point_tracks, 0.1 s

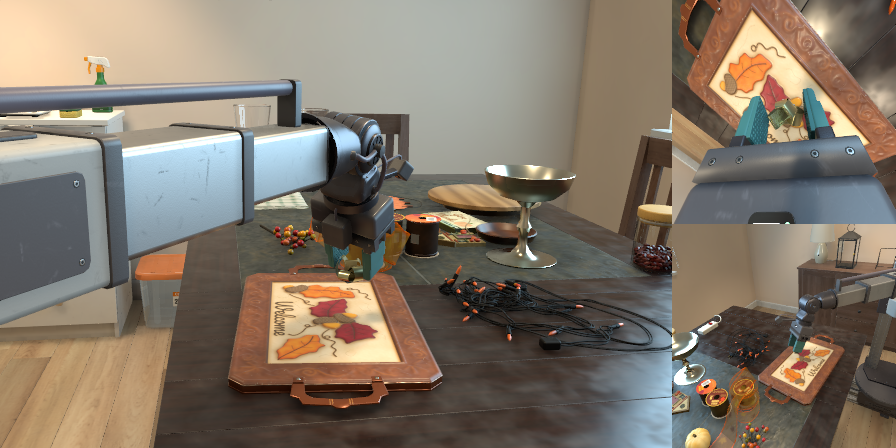R 26 48 880, 7 78 62, 84 29 -46, 44. Camera 1112, 2 -97 -24
0: (349.6, 186.0, 0.806)
1: (334.6, 250.7, 0.895)
2: (375.1, 265.5, 0.866)

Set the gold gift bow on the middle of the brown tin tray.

0: (330.0, 186.2, 0.799)
1: (315.7, 251.8, 0.888)
2: (356.3, 266.4, 0.859)
